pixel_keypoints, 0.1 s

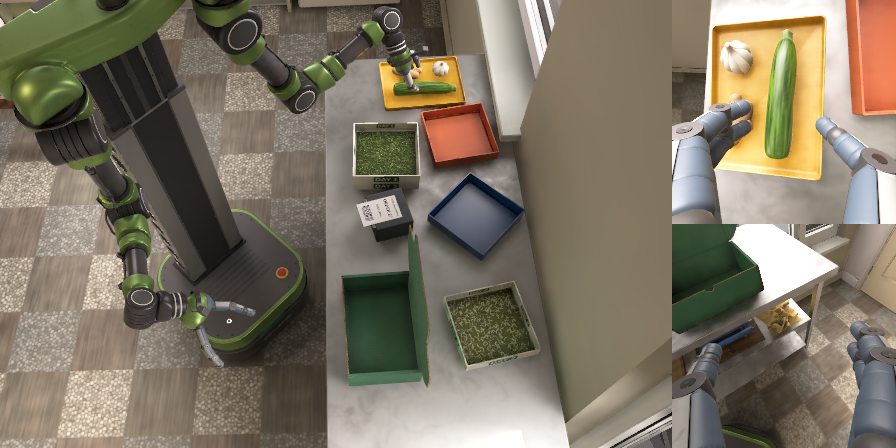R -252 277 1551, 74 61 28, -48 78 -41, 126, tips 0 -75 146, 12 74 147, -12 74 147. L 252 -471 2016, 45 27 85, 2 95 -31, 66, tips 0 42 146, 12 -42 147, -12 -42 147. Base. Camera 1634, -5 -49 -87

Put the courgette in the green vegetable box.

R358625500 L563252501577292503576267499t500482497i500515498m500515498 B500500500
